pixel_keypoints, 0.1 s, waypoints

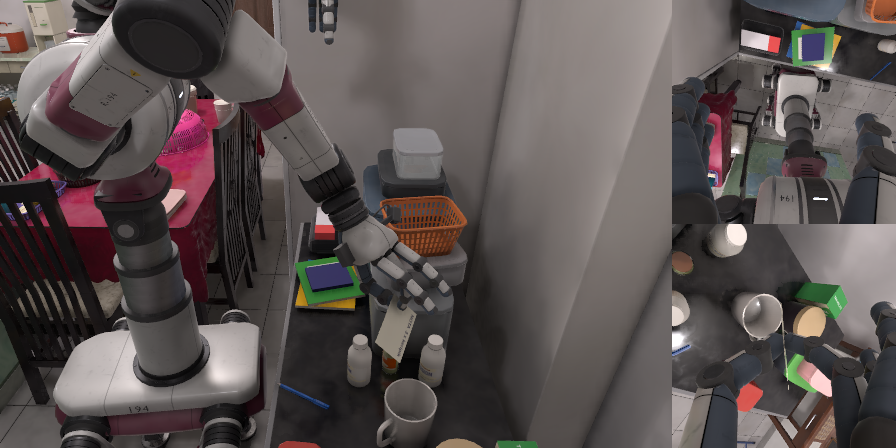R 97 124 739, 48 86 16, 63 -22 -74, 0, tips 0 -8 143, 23 79 144, 0 6 144, -23 79 144. L -22 -406 973, 0 86 52, 11 51 -85, 126, tips 0 76 145, 23 -74 147, 0 -74 147, -23 -74 147. Camera 734, 0 -86 -52

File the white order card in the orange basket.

R538448491562553494570552492t500505498i500500500m500490495r500500500 L488126500492218500486202500
